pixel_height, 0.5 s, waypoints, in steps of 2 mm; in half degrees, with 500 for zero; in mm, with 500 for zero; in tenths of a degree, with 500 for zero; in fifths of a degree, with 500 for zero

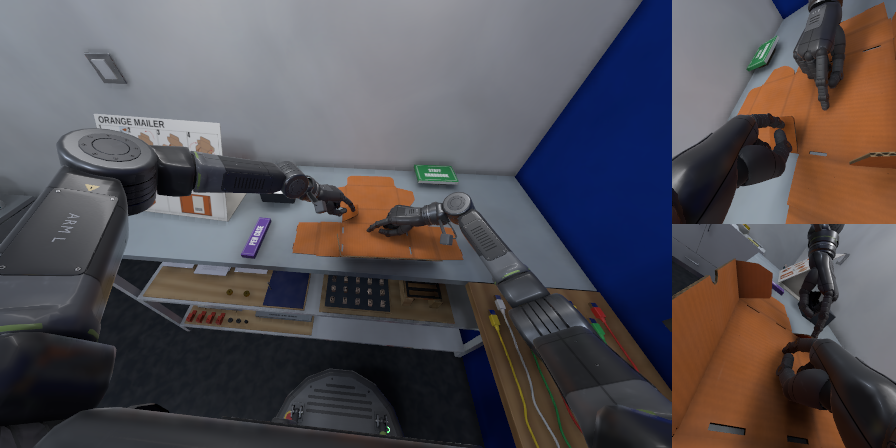R 166 567 455, -30 95 9, -90 -32 28, 0, tips 33 78 95, 29 110 121, 5 40 64, -10 37 59, -22 38 54. L -8 520 493, 5 100 4, -81 6 -58, 0, tips 33 -78 95, 30 -114 120, 6 -40 64, -10 -38 59, -22 -38 55. Base. Head 5 47. Camera 1406, 0 75 66, 100 0 0

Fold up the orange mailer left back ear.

R387238411498499493500t500499501i498475506m500500500r500500500l500500500 L336215443488500518500t501499500i498510503m500500500r500501500l500500500 B500500500 E499500
